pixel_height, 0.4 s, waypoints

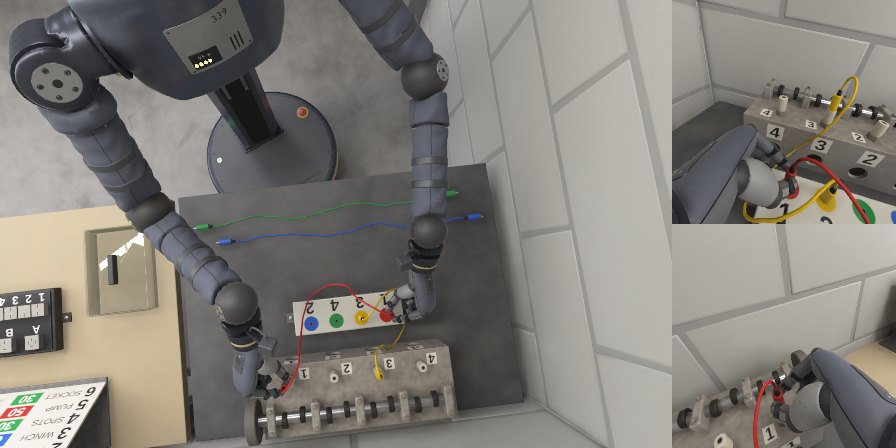R -109 860 -223, 58 71 -41, -55 -2 -83, 3, tips 15 33 124, 16 58 127, 7 45 64, -10 42 57, -21 41 52. L 131 964 -92, -57 69 -45, -60 3 80, 3, tips 16 -33 125, 16 -57 127, 6 -44 65, -10 -42 57, -22 -41 52. Base. Camera 1056, 0 99 12, 100 0 0

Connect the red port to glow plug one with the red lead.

R284386185503499499497t501510497i501490497m500500500r499499501l500500500 L391314082500500500497t500491498i501510497m500500501r500499499l500500500 B500500500
